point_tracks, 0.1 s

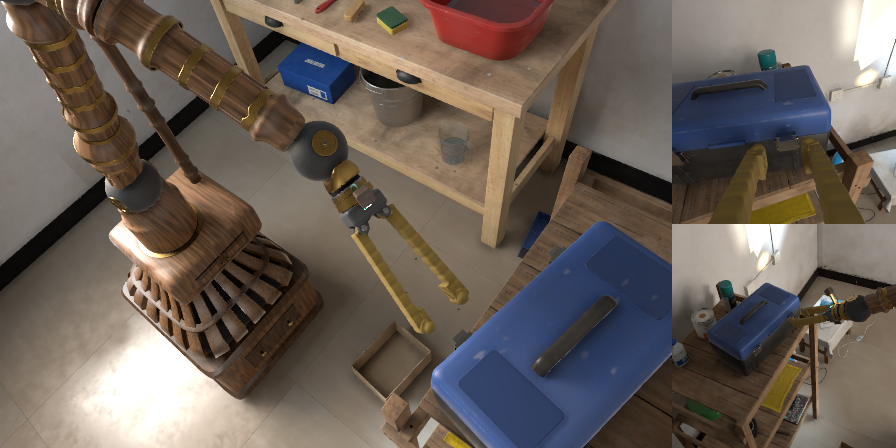R 168 135 840, 61 79 5, -76 61 -23, 52. Camera 955, -18 -54 -82
0: (393.3, 248.3, 0.834)
1: (453.8, 292.4, 0.848)
2: (422.1, 320.7, 0.832)

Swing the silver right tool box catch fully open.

0: (396.3, 253.9, 0.833)
1: (456.8, 298.0, 0.847)
2: (425.2, 326.5, 0.831)
